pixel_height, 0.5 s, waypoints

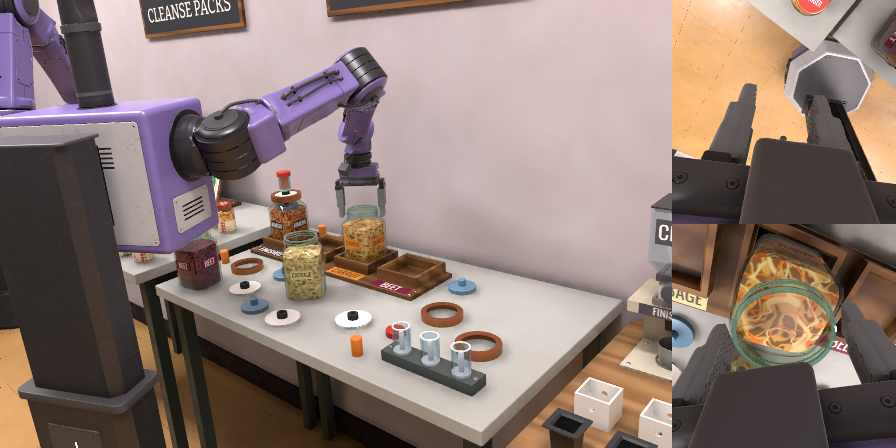R 27 446 1482, 0 100 0, 97 0 -23, 94. L -634 331 1508, 0 100 0, 94 0 -34, 46. Base. Camera 593, -3 30 95, 100 9 0

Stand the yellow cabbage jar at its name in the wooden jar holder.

R348193203500500500500 L102187262500500500500 B500500500
